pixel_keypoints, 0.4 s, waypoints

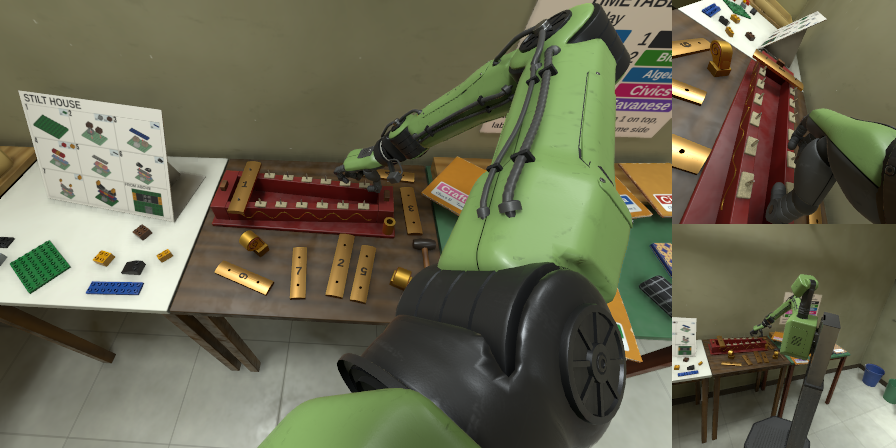R 58 -97 798, 5 51 86, -91 -33 25, 32, tips 16 14 108, 16 79 109, 6 43 74, -10 40 65. Base. Head -46 53. Camera 691, 0 -61 -80

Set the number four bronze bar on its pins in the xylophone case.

R522395502530448502512439502t501500500i500500500m500500500r500500500 B549496401
